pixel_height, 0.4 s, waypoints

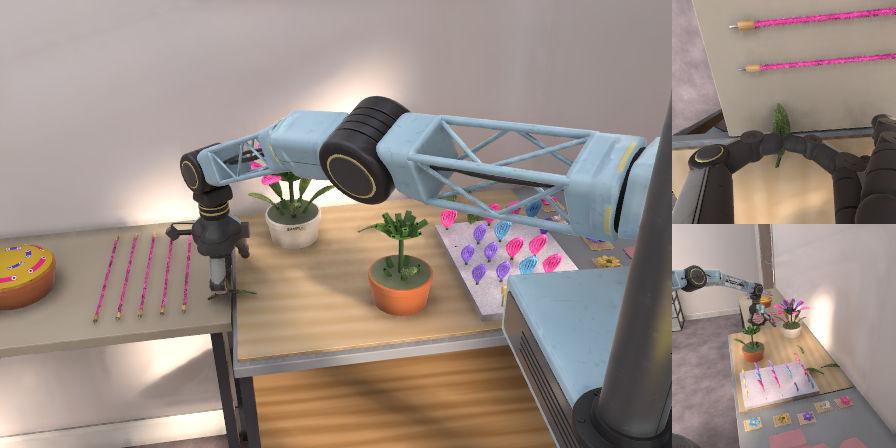R -263 834 1159, 0 100 0, -1 0 100, 0, tips 0 -13 158, 30 115 164, 0 7 160, -30 115 164. Camera 864, -2 51 86, 100 3 0

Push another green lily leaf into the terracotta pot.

R224288025500500500500t500500499i500500500m500499499r500501499
